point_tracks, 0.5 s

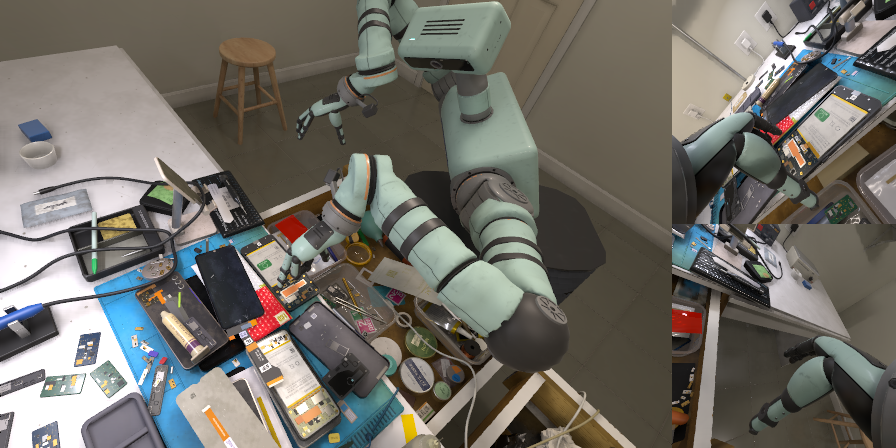R -33 -199 859, -10 67 74, -99 -15 0, 81, tips 13 -10 103, 18 89 104, 3 90 105. L -56 82 645, -14 66 74, 75 -41 51, 61, tips 13 11 103, 13 -89 104, 5 -36 62. Camera 1342, 14 -66 -74
0: (324.5, 88.7, 0.770)
1: (342.1, 140.2, 0.859)
2: (299.2, 133.9, 0.859)
3: (0.013, -0.010, 0.103)
4: (0.018, 0.089, 0.104)
5: (0.003, 0.090, 0.105)
10: (308.9, 224.7, 0.557)
11: (320.6, 259.2, 0.666)
12: (283.8, 281.3, 0.625)
13: (0.013, 0.011, 0.103)
14: (0.013, -0.089, 0.104)
15: (0.005, -0.036, 0.062)

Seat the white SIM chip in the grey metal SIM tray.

0: (324.5, 88.8, 0.771)
1: (342.1, 140.2, 0.859)
2: (299.3, 133.9, 0.860)
10: (305.3, 230.7, 0.561)
11: (317.5, 264.0, 0.671)
12: (280.7, 286.4, 0.629)
13: (0.013, 0.010, 0.103)
14: (0.014, -0.089, 0.104)
15: (0.006, -0.037, 0.062)
